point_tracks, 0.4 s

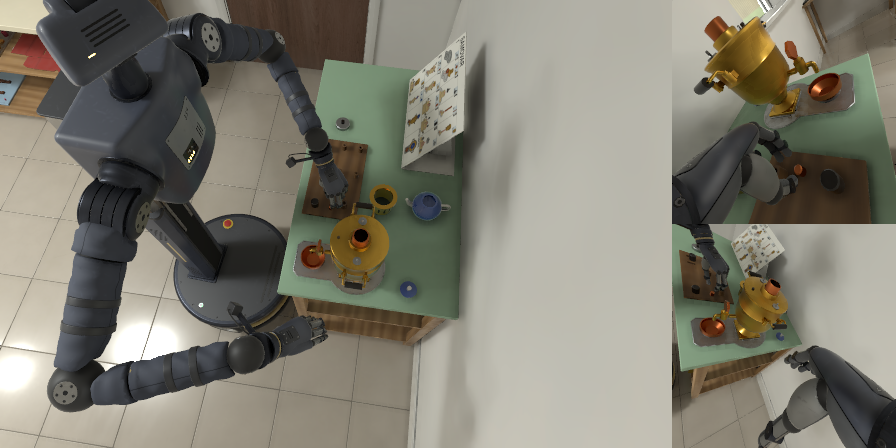R -97 271 1021, -1 40 92, 85 -48 22, 96, tips 15 -12 123, 21 106 124, 4 106 125, -13 107 122, -28 104 102. L -16 -81 1404, 3 48 88, -49 -76 43, 27, tips 15 -26 124, 24 -68 125, 6 -68 125, -10 -41 66, -22 -39 60. Base. Camera 1313, 1 -40 -92
0: (291.1, 325.2, 0.911)
1: (274.2, 346.8, 1.008)
2: (315.6, 321.5, 1.034)
3: (0.015, -0.012, 0.123)
4: (0.021, 0.106, 0.124)
5: (0.004, 0.106, 0.125)
6: (-0.013, 0.107, 0.122)
7: (-0.028, 0.104, 0.102)
10: (328.6, 178.8, 1.298)
11: (326.8, 194.0, 1.414)
12: (333.5, 204.2, 1.394)
13: (0.015, -0.026, 0.124)
14: (0.024, -0.068, 0.125)
15: (0.006, -0.068, 0.125)
16: (-0.010, -0.041, 0.066)
17: (-0.022, -0.039, 0.060)
base: (0.000, 0.000, 0.000)

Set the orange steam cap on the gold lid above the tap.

0: (290.9, 325.2, 0.911)
1: (274.1, 346.8, 1.008)
2: (315.5, 321.5, 1.033)
10: (328.5, 179.1, 1.299)
11: (326.6, 193.9, 1.416)
12: (333.6, 204.8, 1.395)
13: (0.015, -0.025, 0.124)
14: (0.024, -0.069, 0.125)
15: (0.006, -0.070, 0.125)
16: (-0.011, -0.041, 0.066)
17: (-0.021, -0.039, 0.060)
